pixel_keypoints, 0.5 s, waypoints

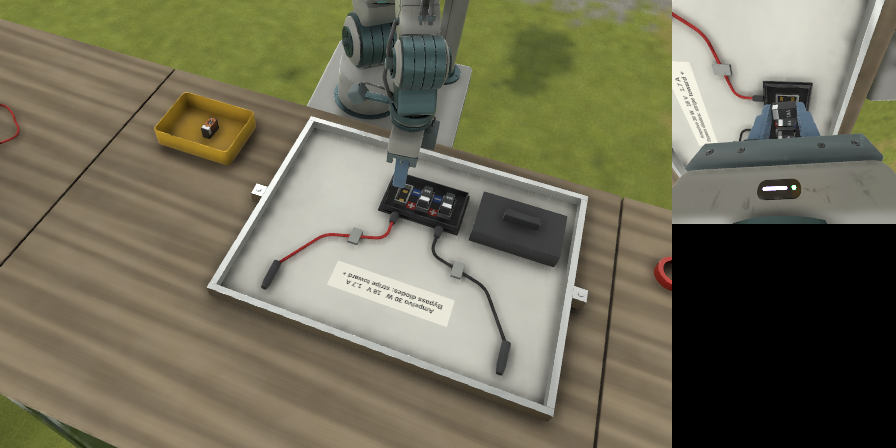R 113 -91 940, -1 59 81, 25 -78 57, 35. Camera 782, 2 -59 -81

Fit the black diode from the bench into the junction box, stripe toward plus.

R580349513567438515574411508
